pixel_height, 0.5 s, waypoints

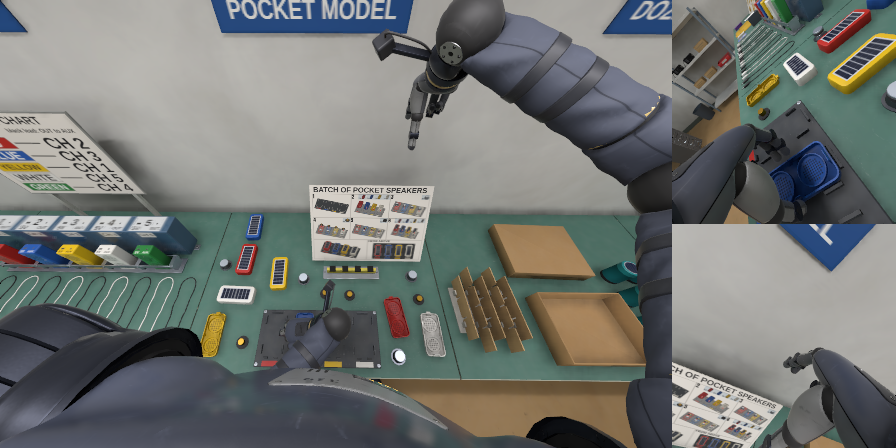R 169 280 462, 0 100 0, 19 0 98, 96, tips 15 -12 123, 23 106 124, 6 106 125, -10 40 66, -21 39 60. L -104 760 132, 0 100 0, 100 0 -2, 59, tips 16 -9 125, 24 -83 126, 6 -82 125, -10 -43 56, -22 -41 51. Base. Camera 801, 0 81 58, 100 0 0

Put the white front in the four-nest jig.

R411127521t500500500i500500500m500500500r500500501l500499500 L294327076500535500523t500510500i500487500m500487500r500503507l501502507 B500500500
